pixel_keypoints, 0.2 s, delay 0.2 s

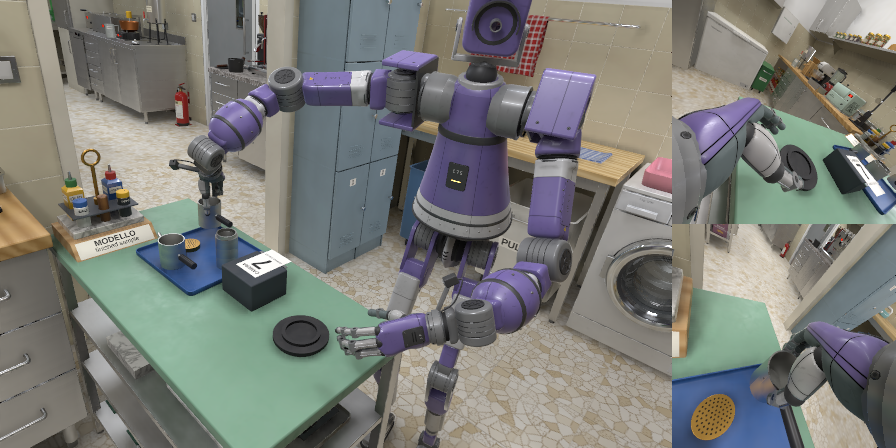R -370 -54 1280, -9 89 45, -11 -46 88, 57, tips 16 9 125, 24 81 125, 6 81 125, -10 41 59. L 44 196 866, -71 0 71, 68 -28 68, 80, tips 15 1 124, 21 -94 125, 4 -95 125, -12 -95 122. Base. Camera 1486, 8 -89 -45

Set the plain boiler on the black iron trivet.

R372412498372477504374464493t502537492i498481497m500481495r500502497 L571661500536631498505662503t500500500i500500500m500500500r500500500 B500500500
